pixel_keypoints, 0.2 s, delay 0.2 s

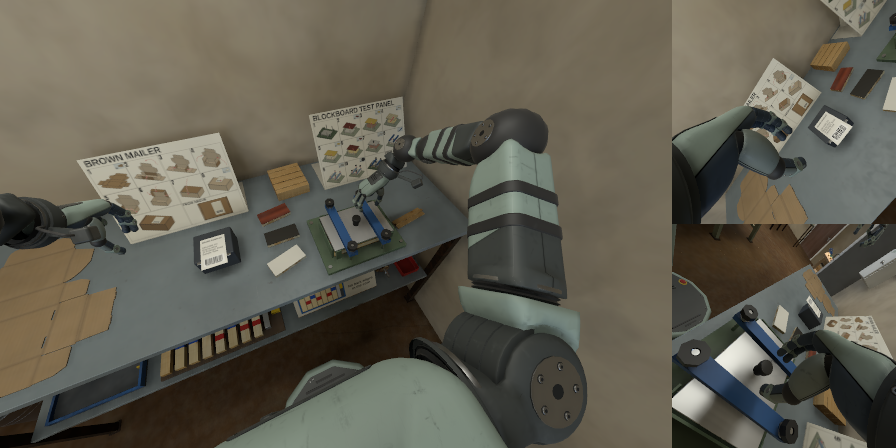R 104 -59 714, 1 60 80, -94 28 -21, 44, tips 13 11 104, 20 67 105, 5 68 105, -9 34 55. L -391 26 414, 0 60 80, 23 78 -59, 36, tips 12 -15 104, 20 -63 105, 6 -63 105, -8 -34 55. Base. Head -23 53. Camera 694, 0 -61 -79

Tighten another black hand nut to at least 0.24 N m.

R536427508541466508520475506t500500500i500500500m500499500r500500500 L229447515287534515295501507t500500500m500500500r500500500 B577482500
